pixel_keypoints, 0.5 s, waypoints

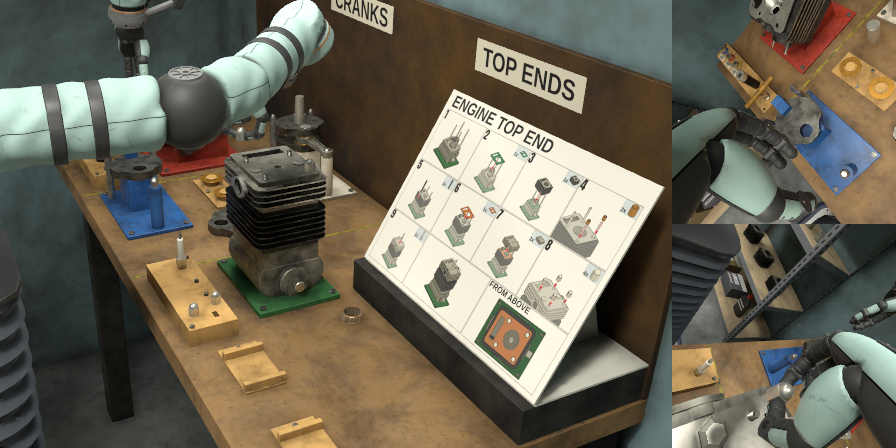R -145 -130 1282, -3 90 44, -88 -24 41, 4, tips 15 27 90, 15 49 92, 6 38 53. L -337 -236 1447, 17 98 6, 43 -2 -90, 32, tips 13 -16 105, 20 -61 105, 5 -62 105. Base. Camera 1477, 2 -90 -44

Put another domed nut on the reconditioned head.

R408281511415394512405391509t500504498i501495498m500500500 L294194499310293498303300501t500500500i500500500m500500500 B500500500
